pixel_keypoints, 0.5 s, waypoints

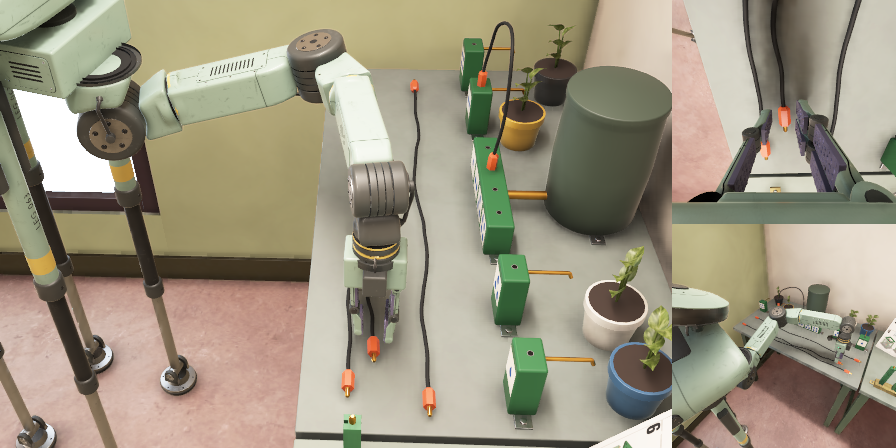R 55 144 1120, 1 77 64, 100 4 -6, 30. Base. Camera 905, -1 -74 -67

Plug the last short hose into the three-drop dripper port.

R538574520519661517554663518
